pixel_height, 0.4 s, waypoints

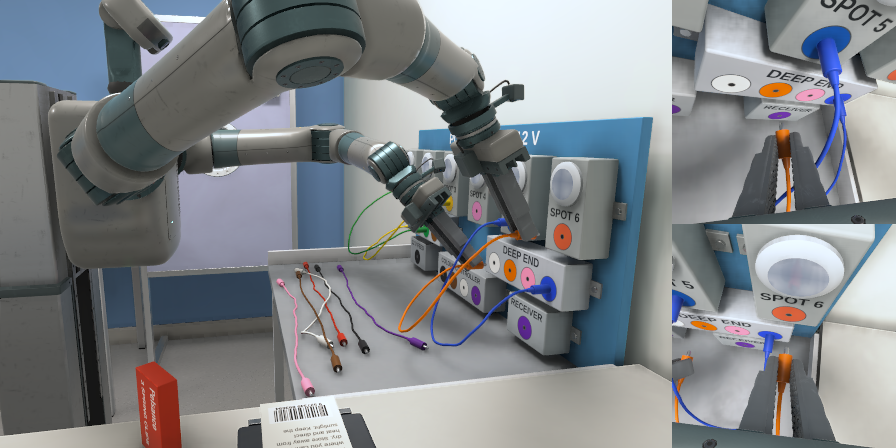R 295 139 708, 49 87 10, 20 0 -98, 14. L 261 230 856, 59 71 -39, 16 -57 -80, 14. Base. Camera 388, 0 18 98, 100 0 0

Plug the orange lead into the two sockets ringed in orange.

R524232243500500500486 L475267146500500500486 B500500500
